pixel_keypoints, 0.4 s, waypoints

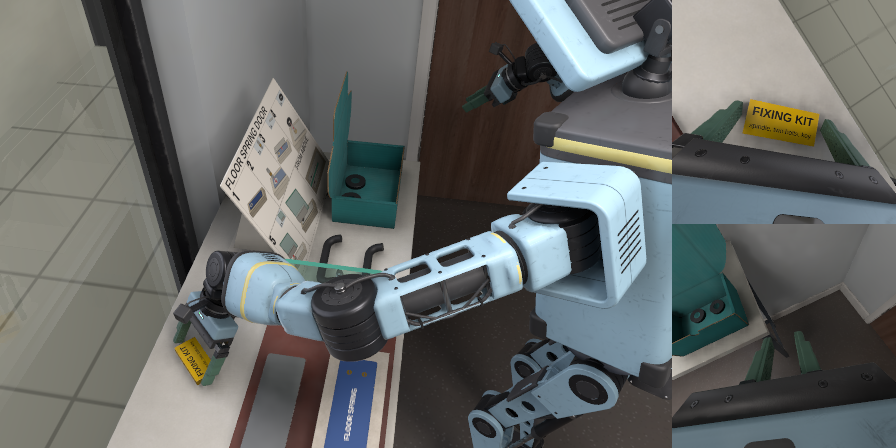R 350 -315 1489, -64 32 70, 40 -63 66, 30. L -277 259 1108, -41 84 35, -60 -54 58, 110. Base. Camera 972, 0 -72 -69

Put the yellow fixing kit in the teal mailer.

R671285500 L379627501342666501372734501 B500500500
